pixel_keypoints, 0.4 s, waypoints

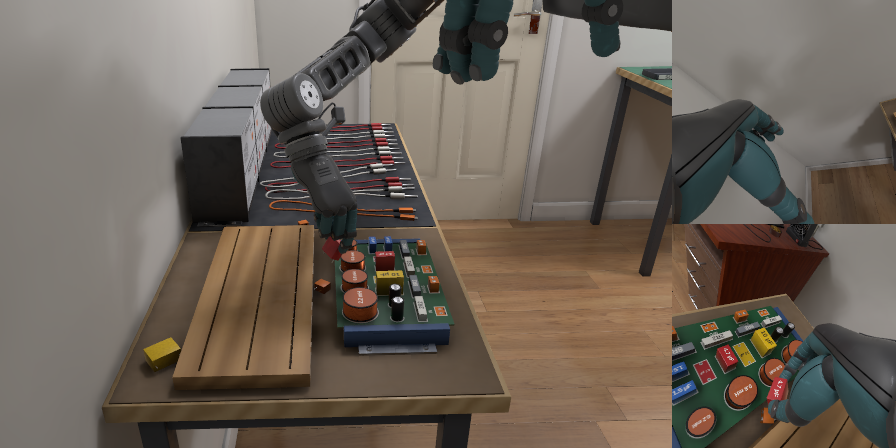R -1 24 873, 0 82 57, 51 49 -71, 15, tips 15 26 124, 16 67 125, 6 45 63, -10 43 55. L 119 -107 326, 1 89 45, 90 -21 38, 96, tips 15 12 123, 21 -106 124, 4 -106 125, -12 -107 122. Base. Camera 514, -1 -89 -45

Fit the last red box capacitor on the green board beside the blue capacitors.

R516427497514506509524514527t501513497i502488497m500499501r500499501 L734058500 B500500500
